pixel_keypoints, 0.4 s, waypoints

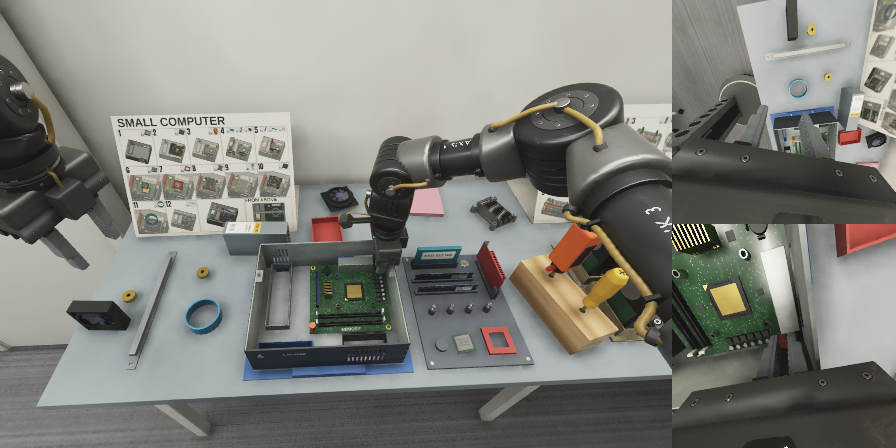R 102 95 759, 0 68 73, -5 -73 68, 11. L -329 28 446, 0 68 73, 32 -70 64, 44. Base. Head -3 47. Camera 652, 0 -68 -73

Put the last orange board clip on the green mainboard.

R549506497545571491542547504 L199426499 B500500500 E501500
